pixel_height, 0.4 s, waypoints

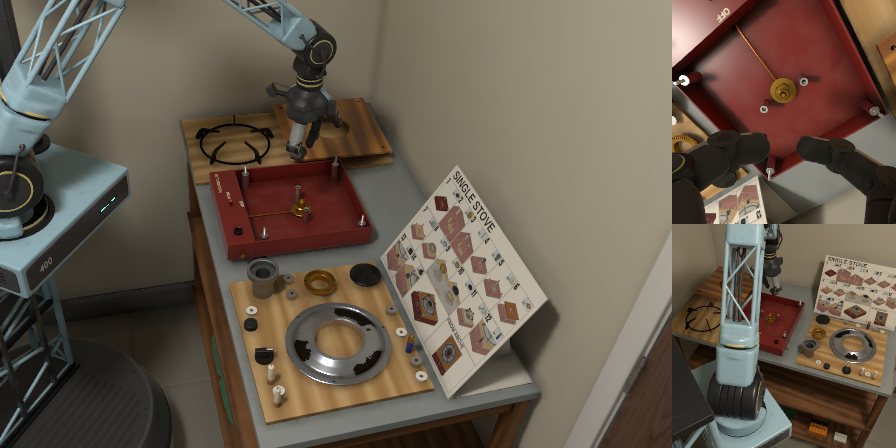R 11 1040 1460, 0 100 0, 38 -1 92, 22, tips 0 -24 158, 30 123 159, 0 21 160, -30 124 157. Base. Camera 1247, 5 65 75, 100 -8 0

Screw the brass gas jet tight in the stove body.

R301202044499499500500t500500500i500502498m500500500r500500501
